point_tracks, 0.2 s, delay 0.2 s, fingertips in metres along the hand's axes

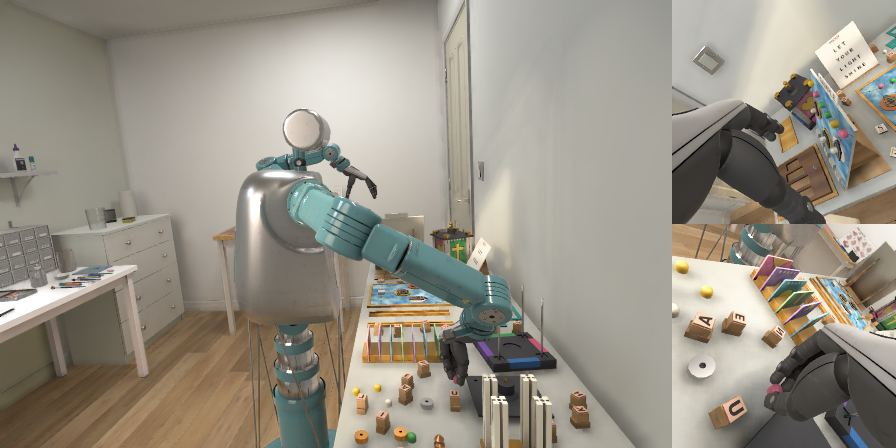R 250 314 816, 9 98 15, -23 -13 97, 10, tips 15 33 124, 21 58 126, 4 57 126. L 103 -113 1650, 8 98 17, -100 9 -2, 96, tips 15 12 123, 21 -106 124, 4 -106 125. Base. Camera 507, -8 -98 -17
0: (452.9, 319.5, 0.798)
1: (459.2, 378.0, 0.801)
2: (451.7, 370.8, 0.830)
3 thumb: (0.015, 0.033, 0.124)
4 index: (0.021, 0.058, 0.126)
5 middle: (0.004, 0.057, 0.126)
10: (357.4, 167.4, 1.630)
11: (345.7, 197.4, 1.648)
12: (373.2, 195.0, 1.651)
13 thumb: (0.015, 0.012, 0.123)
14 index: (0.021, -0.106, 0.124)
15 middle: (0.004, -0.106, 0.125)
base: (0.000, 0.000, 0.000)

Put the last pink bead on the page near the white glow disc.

0: (452.7, 314.6, 0.799)
1: (457.6, 371.7, 0.808)
2: (452.6, 367.1, 0.827)
3 thumb: (0.015, 0.037, 0.124)
4 index: (0.021, 0.055, 0.125)
5 middle: (0.004, 0.056, 0.125)
10: (357.4, 167.4, 1.630)
11: (345.7, 197.3, 1.648)
12: (373.2, 195.0, 1.651)
